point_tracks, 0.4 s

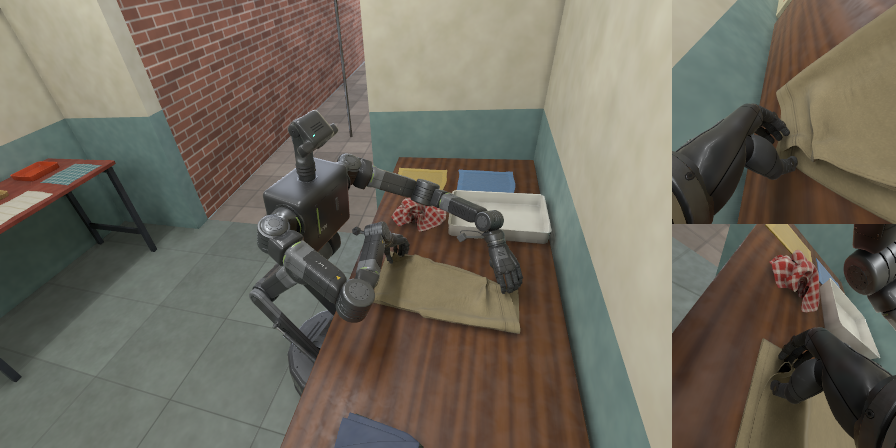R 227 127 1426, 22 81 54, 54 -56 62, 35, tips 15 22 124, 21 72 125, 4 72 126, -12 71 122, -28 74 109. L 561 207 1225, 30 85 44, 2 -47 88, 35, tips 15 -22 125, 21 -72 126, 4 -72 126, -12 -72 122, -28 -74 109. Base. Camera 986, -13 -80 -58
0: (388.7, 231.0, 1.361)
1: (389.8, 259.8, 1.408)
2: (396.0, 251.1, 1.443)
3: (0.015, 0.022, 0.124)
4: (0.021, 0.072, 0.125)
5: (0.004, 0.072, 0.126)
6: (-0.012, 0.071, 0.122)
7: (-0.028, 0.074, 0.109)
10: (497.5, 255.5, 1.172)
11: (498.0, 279.2, 1.250)
12: (504.3, 289.4, 1.201)
13: (0.015, -0.022, 0.125)
14: (0.021, -0.072, 0.126)
15: (0.004, -0.072, 0.126)
16: (-0.012, -0.072, 0.122)
17: (-0.028, -0.074, 0.109)
base: (0.000, 0.000, 0.000)

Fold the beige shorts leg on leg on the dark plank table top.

0: (389.1, 231.3, 1.360)
1: (391.4, 258.4, 1.414)
2: (395.2, 253.0, 1.435)
3: (0.016, 0.038, 0.121)
4: (0.020, 0.063, 0.124)
5: (0.004, 0.066, 0.124)
6: (-0.012, 0.066, 0.122)
7: (-0.028, 0.068, 0.109)
10: (496.9, 254.8, 1.179)
11: (497.9, 280.4, 1.249)
12: (503.9, 289.1, 1.202)
13: (0.015, -0.023, 0.125)
14: (0.021, -0.069, 0.125)
15: (0.004, -0.071, 0.126)
16: (-0.012, -0.070, 0.122)
17: (-0.028, -0.072, 0.109)
